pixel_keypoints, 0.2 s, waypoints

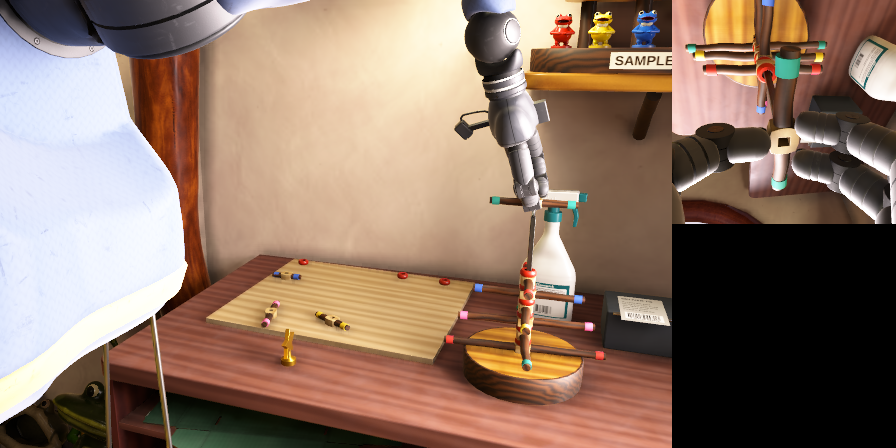R 308 -36 966, 33 88 35, 26 -44 86, 15, tips 0 -21 158, 15 17 160, -15 17 160. Base. Camera 524, 0 -96 -27

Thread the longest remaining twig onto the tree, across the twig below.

R677367503694477510694468496t500503499i500497499m500498499 B500500500
